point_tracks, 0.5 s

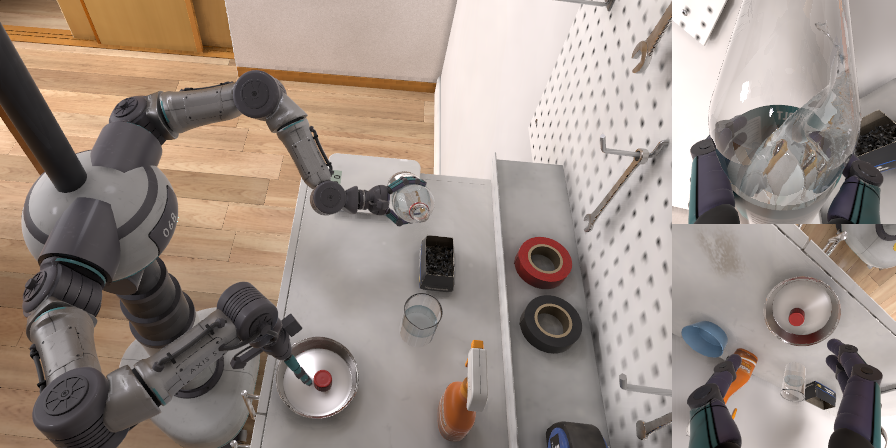R -65 212 841, 30 56 77, -53 -57 62, 70, tips 0 -41 96, 8 40 97, -8 40 97. L 154 -42 1022, 99 2 17, -7 96 26, 58, tips 0 34 95, 8 -35 97, -8 -36 97. Camera 997, 1 -57 -82
0: (262.2, 327.3, 0.748)
1: (307.6, 381.4, 0.812)
2: (279.5, 339.0, 0.869)
3: (0.000, -0.041, 0.096)
4: (0.008, 0.040, 0.097)
5: (-0.008, 0.040, 0.097)
10: (354.2, 198.5, 1.002)
11: (414.3, 220.5, 1.032)
12: (418.7, 180.1, 1.012)
13: (0.000, 0.034, 0.095)
14: (0.008, -0.035, 0.097)
15: (-0.008, -0.036, 0.097)

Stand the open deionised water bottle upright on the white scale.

0: (262.0, 327.3, 0.748)
1: (307.6, 381.5, 0.812)
2: (279.4, 338.8, 0.869)
10: (346.6, 164.1, 1.025)
11: (405.4, 190.4, 1.039)
12: (409.6, 158.2, 1.045)
13: (0.000, -0.006, 0.080)
14: (0.008, -0.004, 0.093)
15: (-0.008, 0.001, 0.088)
